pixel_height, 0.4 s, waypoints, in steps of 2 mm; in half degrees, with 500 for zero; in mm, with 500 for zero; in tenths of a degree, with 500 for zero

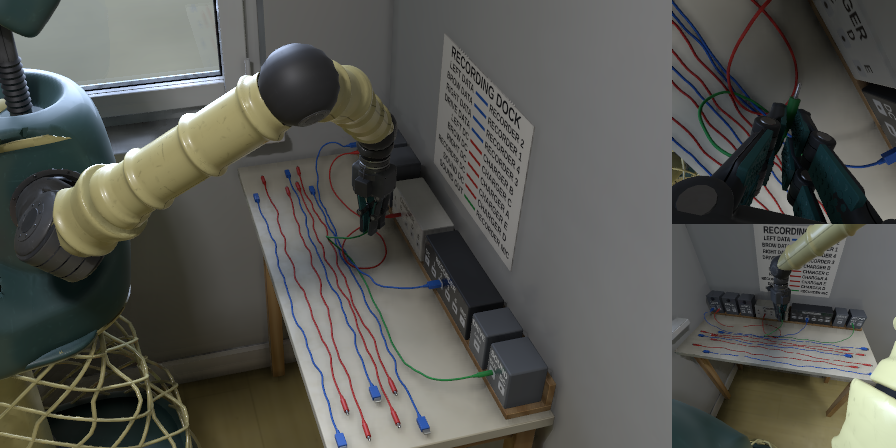R 79 1018 1415, 0 100 1, 80 0 -60, 8. Base. Camera 1904, 0 59 81, 100 0 0

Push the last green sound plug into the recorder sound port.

R395254443500535500496 B500500500
